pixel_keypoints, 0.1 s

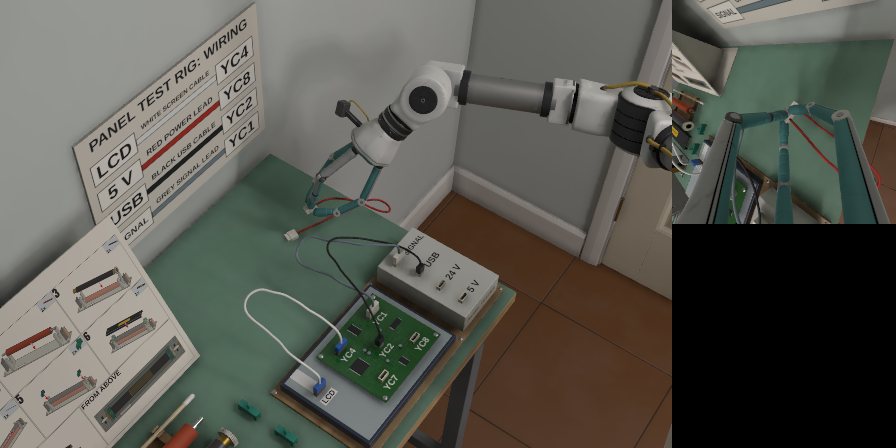R -42 -35 1764, -66 62 43, 56 2 83, 7, tips 0 1 197, 13 7 199, -13 7 199. Base. Camera 1437, 0 -63 -78

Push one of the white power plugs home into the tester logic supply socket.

R532394489488464493494462491t500505498i476493491m524493491
